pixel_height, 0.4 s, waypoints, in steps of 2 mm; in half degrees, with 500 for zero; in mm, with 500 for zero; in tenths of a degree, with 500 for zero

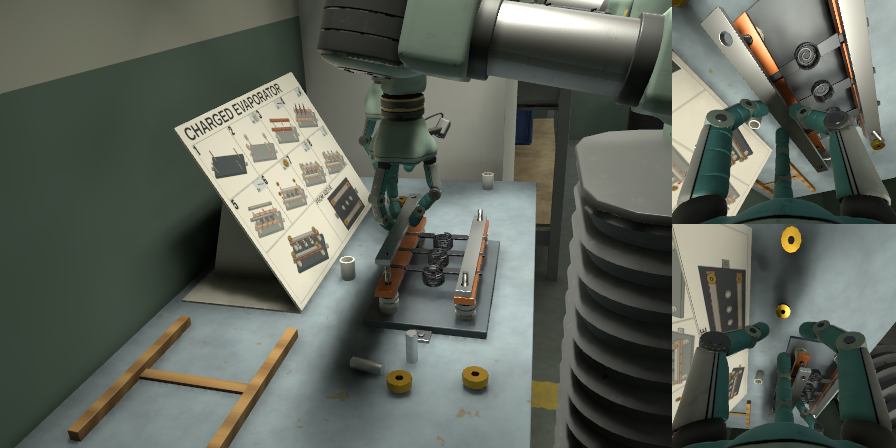R 76 324 994, 0 100 0, 81 0 -59, 40, tips 0 -28 147, 25 14 147, -24 14 147. L 73 342 812, -3 100 0, 95 2 -30, 29, tips 0 15 147, 21 -16 147, -22 -15 147. Base. Camera 1289, -3 39 92, 100 8 0

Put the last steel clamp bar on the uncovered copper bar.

R393166482t500501500i500500500m500500500 L405217473500498500485t500479488i497515496m503514496 B501500500
